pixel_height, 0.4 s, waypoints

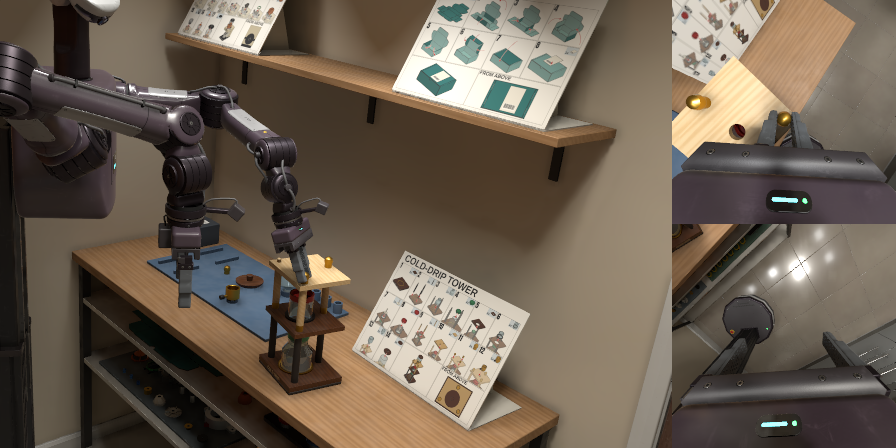R -214 582 1249, 0 100 0, 22 0 -98, 110. L -5 697 1613, 35 93 -13, -35 0 -94, 19. Base. Camera 997, 3 33 94, 100 -10 0

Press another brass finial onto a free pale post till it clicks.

R183285415500500500500 L301280285501500503481 B500500500
